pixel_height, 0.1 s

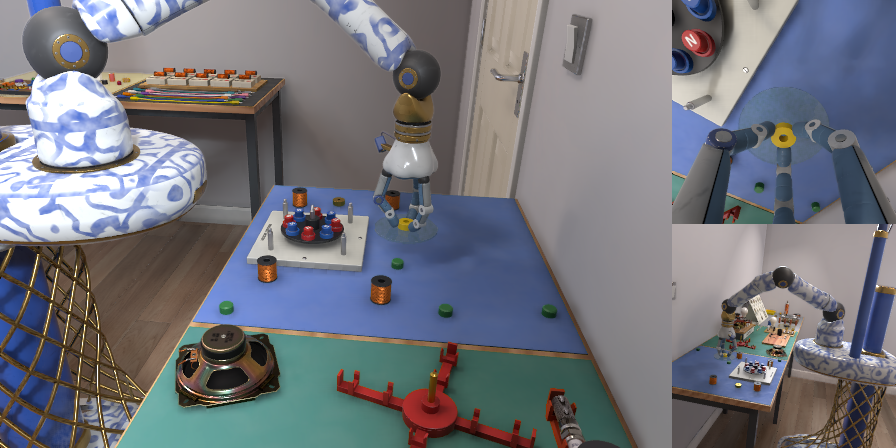R 130 401 851, 1 100 0, 100 -1 0, 23, tips 0 -20 146, 16 10 146, -17 10 146. Base. Camera 471, 1 44 90, 100 -1 0

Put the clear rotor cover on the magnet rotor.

R378205089499500501485t500513495i483490491m516491492 B500500500
